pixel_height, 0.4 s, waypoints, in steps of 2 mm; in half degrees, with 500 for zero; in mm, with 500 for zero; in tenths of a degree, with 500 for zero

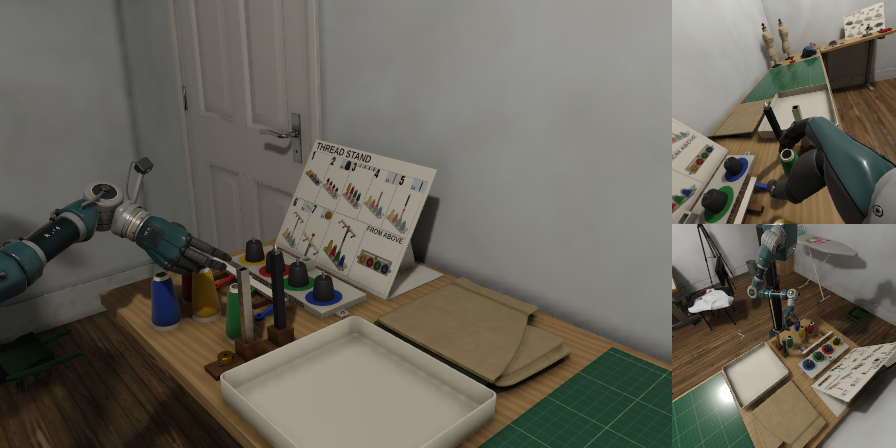R -237 440 1017, 68 59 43, 55 -1 -84, 56, tips 14 11 124, 24 82 125, 6 83 125, -10 40 66, -21 39 59. Base. Camera 1384, -1 35 94, 100 2 0

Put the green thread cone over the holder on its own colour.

R213273464503505497501t500500500i500500500m500500500l500500499 B500500500
